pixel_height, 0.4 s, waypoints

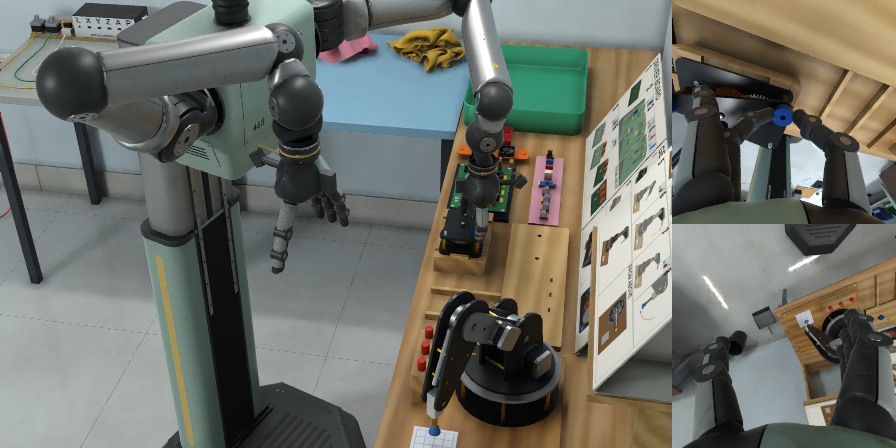R -81 896 1243, 0 100 -1, 54 1 84, 126, tips 0 -75 145, 23 74 147, 0 74 147, -23 74 147. L 256 1255 1750, -1 100 1, 1 1 -100, 19, tips 0 18 144, 23 -84 143, 0 -18 146, -23 -77 145. Camera 1353, -2 57 82, 100 4 0

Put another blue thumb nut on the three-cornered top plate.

R305236456i500500500m500500500 L476230096499602498485t500487494i500496497m500522491r500500500
